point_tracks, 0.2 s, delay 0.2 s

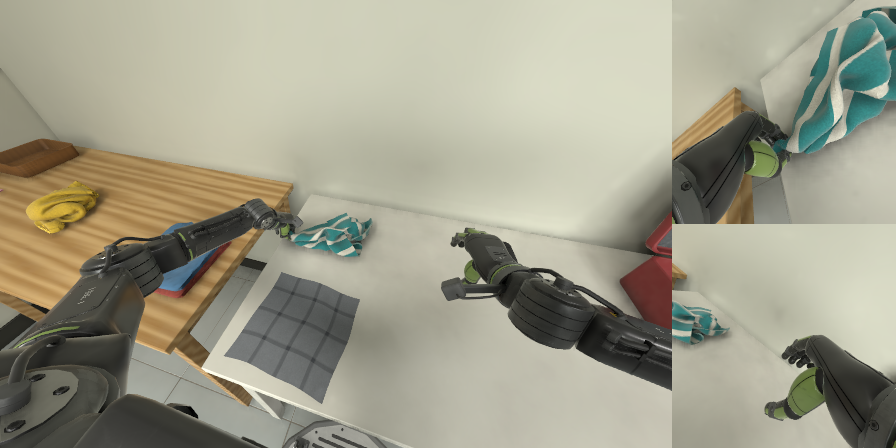R 265 83 512, 4 37 93, 12 -92 37, 72, tips 15 3 124, 21 91 125, 4 90 125, -13 91 122, -28 92 108. L -167 50 836, 1 74 68, -23 66 -72, 0, tips 17 -49 120, 22 -59 126, 4 -55 124, -13 -53 122, -28 -54 109. Base. Head 17 43. Camera 627, 0 -73 -68
0: (489.2, 245.4, 0.401)
1: (459.7, 283.2, 0.495)
2: (456.6, 241.0, 0.529)
3: (0.015, 0.003, 0.124)
4: (0.021, 0.091, 0.125)
5: (0.004, 0.090, 0.125)
6: (-0.013, 0.091, 0.122)
7: (-0.028, 0.092, 0.108)
10: (282.2, 210.9, 0.755)
11: (286.5, 239.2, 0.829)
12: (288.6, 235.2, 0.843)
13: (0.017, -0.049, 0.120)
14: (0.022, -0.059, 0.126)
15: (0.004, -0.055, 0.124)
16: (-0.013, -0.053, 0.122)
17: (-0.028, -0.054, 0.109)
base: (0.000, 0.000, 0.000)
head: (0.300, 0.751)

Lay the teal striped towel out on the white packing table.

0: (489.0, 245.3, 0.401)
1: (459.6, 283.3, 0.495)
2: (456.5, 240.9, 0.529)
4: (0.021, 0.090, 0.125)
6: (-0.013, 0.090, 0.122)
7: (-0.028, 0.093, 0.108)
10: (282.0, 209.0, 0.748)
11: (286.5, 237.4, 0.823)
12: (288.7, 233.3, 0.837)
13: (0.019, -0.071, 0.107)
14: (0.020, -0.038, 0.117)
15: (0.005, -0.049, 0.121)
16: (-0.013, -0.052, 0.122)
17: (-0.027, -0.055, 0.109)
